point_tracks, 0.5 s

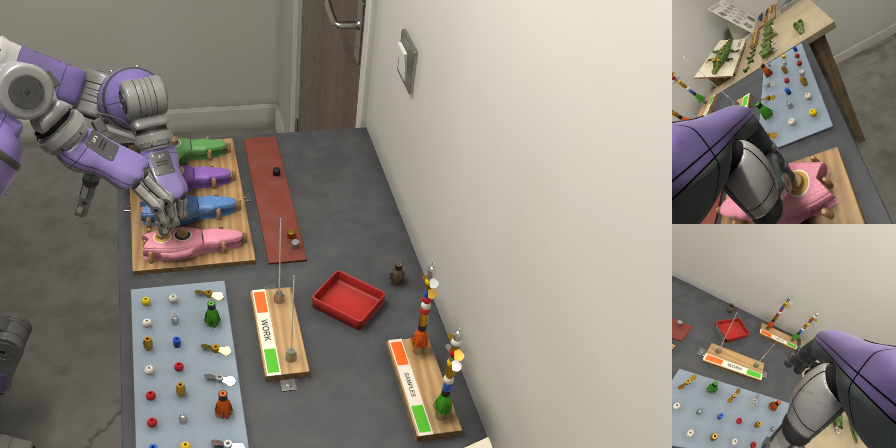R -289 -15 1207, -5 76 65, 100 9 -2, 96, tips 15 -12 123, 21 106 124, 4 106 125, -13 107 122. L -304 1 1544, -6 76 65, -44 -60 67, 0, tips 21 -44 80, 17 -47 124, 6 -44 74, -10 -40 66. Base. Camera 1088, 6 -76 -65
0: (114.3, 139.8, 1.129)
1: (81.5, 208.4, 1.208)
2: (165.8, 215.6, 1.206)
3: (0.015, -0.012, 0.123)
4: (0.021, 0.106, 0.124)
5: (0.004, 0.106, 0.125)
6: (-0.013, 0.107, 0.122)
10: (156.2, 168.8, 1.467)
11: (159.4, 220.3, 1.551)
12: (163.0, 227.2, 1.538)
13: (0.021, -0.044, 0.080)
14: (0.017, -0.047, 0.124)
15: (0.006, -0.044, 0.074)
16: (-0.010, -0.040, 0.066)
base: (0.000, 0.000, 0.000)

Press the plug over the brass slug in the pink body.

0: (114.3, 140.0, 1.129)
1: (81.6, 208.6, 1.208)
2: (165.9, 215.8, 1.206)
10: (157.0, 178.4, 1.481)
11: (160.3, 229.1, 1.565)
12: (163.8, 235.9, 1.552)
13: (0.022, -0.045, 0.081)
14: (0.017, -0.048, 0.125)
15: (0.007, -0.043, 0.075)
